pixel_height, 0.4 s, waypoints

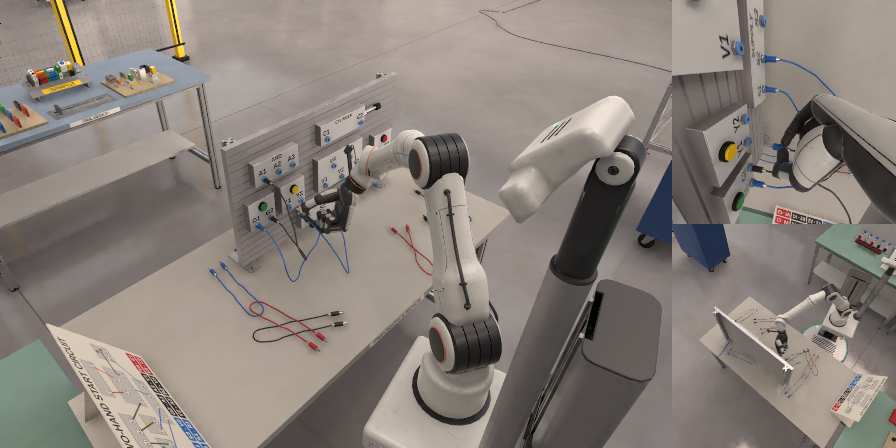R -94 913 1160, -94 32 -16, 29 94 17, 0, tips 25 51 154, 26 77 157, 9 64 89, -14 61 80, -31 60 72. Base. Camera 1093, 0 63 78, 100 -1 0

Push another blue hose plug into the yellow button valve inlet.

R297215180500500501500t501511495i501490495m500500500r500500500l501500501 B500501500
